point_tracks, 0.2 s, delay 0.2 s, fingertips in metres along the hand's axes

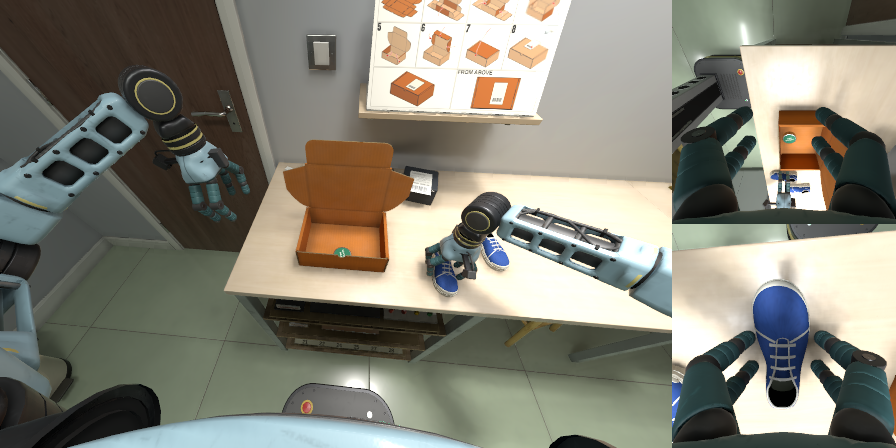R 297 121 614, 0 65 76, -99 -12 10, 60, tips 19 -37 131, 19 39 131, -19 39 131, -19 -38 131. L -230 -48 490, 18 64 74, 10 -76 64, 65, tips 19 41 131, 19 -41 131, -19 -40 132, -19 40 131. Base. Camera 574, 0 -65 -76
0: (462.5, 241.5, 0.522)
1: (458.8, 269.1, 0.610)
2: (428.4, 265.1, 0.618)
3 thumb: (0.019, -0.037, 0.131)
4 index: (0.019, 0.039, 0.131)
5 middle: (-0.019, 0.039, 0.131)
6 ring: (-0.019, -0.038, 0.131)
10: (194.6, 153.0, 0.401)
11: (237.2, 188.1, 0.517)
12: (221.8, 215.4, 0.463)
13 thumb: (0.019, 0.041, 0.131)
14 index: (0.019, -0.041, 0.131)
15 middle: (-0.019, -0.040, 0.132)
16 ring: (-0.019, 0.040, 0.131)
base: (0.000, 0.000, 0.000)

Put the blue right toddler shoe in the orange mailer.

0: (461.3, 243.2, 0.527)
1: (456.2, 270.2, 0.615)
2: (429.3, 266.7, 0.622)
3 thumb: (0.019, -0.033, 0.132)
4 index: (0.019, 0.035, 0.131)
5 middle: (-0.019, 0.022, 0.131)
6 ring: (-0.019, -0.021, 0.131)
10: (194.5, 153.0, 0.401)
11: (237.3, 188.0, 0.517)
12: (221.7, 215.5, 0.463)
16 ring: (-0.019, 0.041, 0.131)
